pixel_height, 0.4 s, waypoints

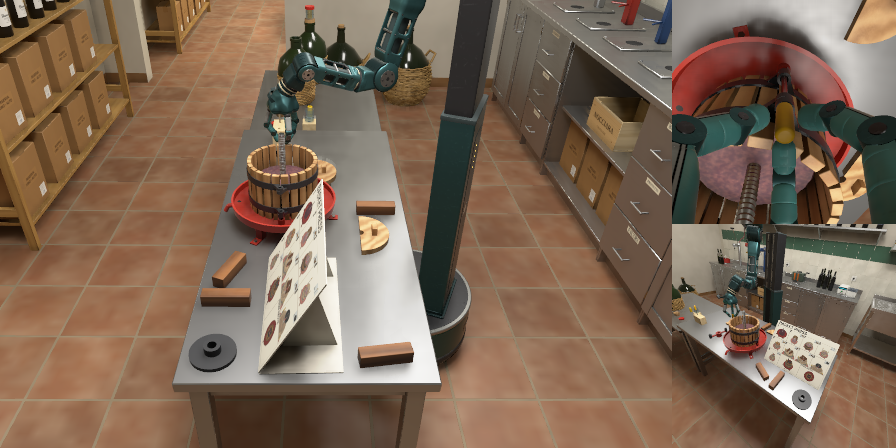R -146 761 1581, 1 100 0, 99 -1 -15, 22, tips 0 -21 152, 18 10 152, -14 8 150. Base. Camera 982, 1 57 82, 100 -2 0

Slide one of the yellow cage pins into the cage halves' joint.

R283132238500500500510t500500500i501501500m488507505 B500500500
